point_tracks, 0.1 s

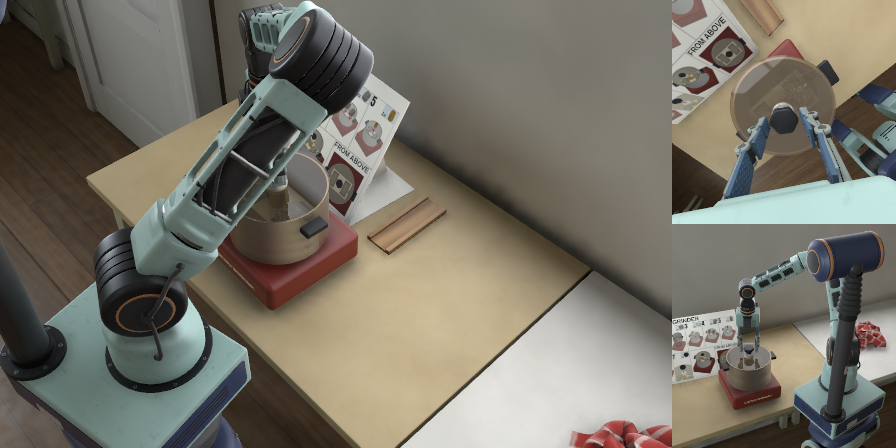R -112 -109 1350, 0 70 72, 28 69 -67, 54. Base. Camera 1160, 0 -69 -73
0: (269.6, 110.1, 1.264)
1: (269.3, 150.5, 1.375)
2: (278.2, 176.3, 1.326)
base: (0.000, 0.000, 0.000)

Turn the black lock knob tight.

0: (270.1, 110.5, 1.265)
1: (263.8, 152.5, 1.372)
2: (284.5, 174.8, 1.330)
